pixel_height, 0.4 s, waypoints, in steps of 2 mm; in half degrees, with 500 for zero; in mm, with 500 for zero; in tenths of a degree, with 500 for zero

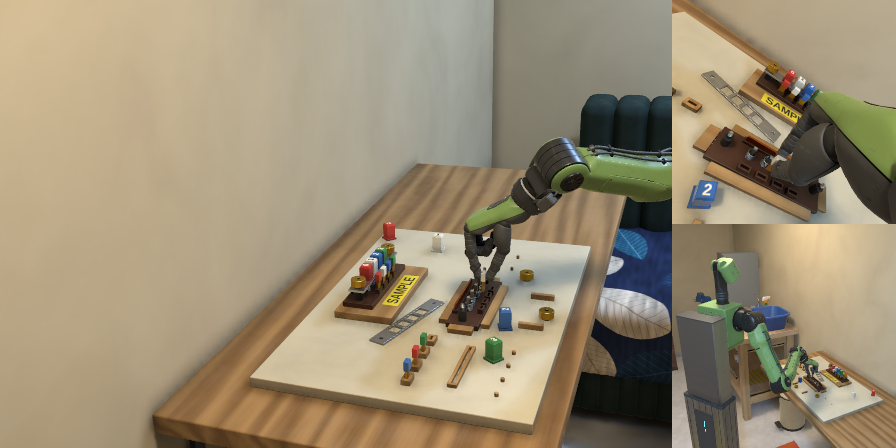R 220 582 1335, -6 100 1, -91 -6 41, 0, tips 15 37 125, 16 56 126, 6 44 68, -10 41 60. Base. Camera 1491, -2 34 94, 100 5 0

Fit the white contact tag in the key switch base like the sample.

R484278448499499499500t501505498i501494498m500500500r500500500 B500500500
